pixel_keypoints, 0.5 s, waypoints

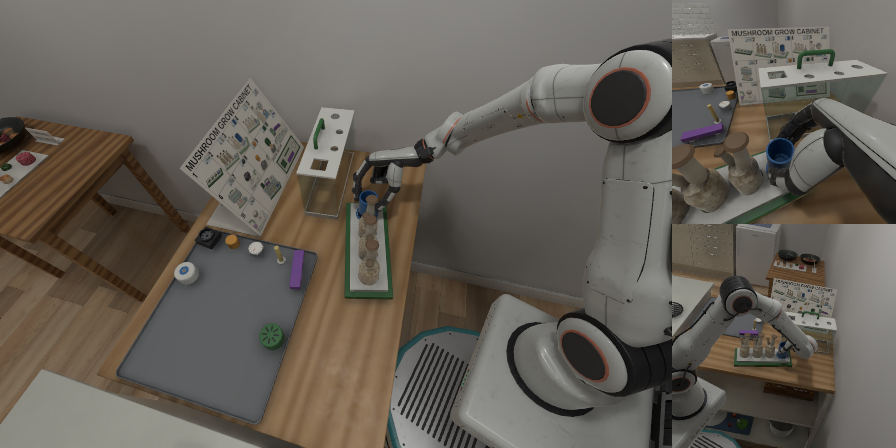R 97 -72 889, -33 83 44, -76 -52 39, 47, tips 22 30 176, 34 98 178, 9 99 178, -15 61 79, -31 59 72. Base. Camera 791, -4 -57 -82

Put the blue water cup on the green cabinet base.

R548407500538469504525456497t502520496i499490498m499491497r500500500l501500501 B500500500
